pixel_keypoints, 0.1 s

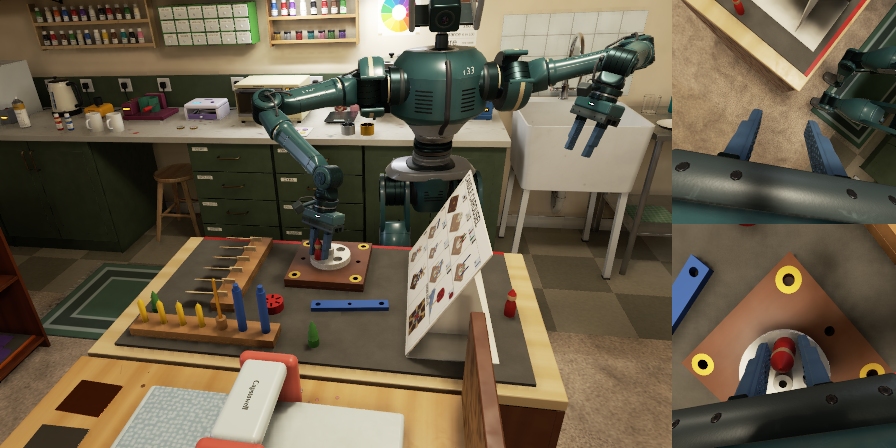R -46 78 1278, -13 95 28, -76 -27 59, 32. L 598 -186 1164, -26 89 38, -26 -44 86, 50. Base. Camera 734, -5 -88 -47

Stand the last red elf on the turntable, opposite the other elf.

L762315500732381496748392504 B500500500
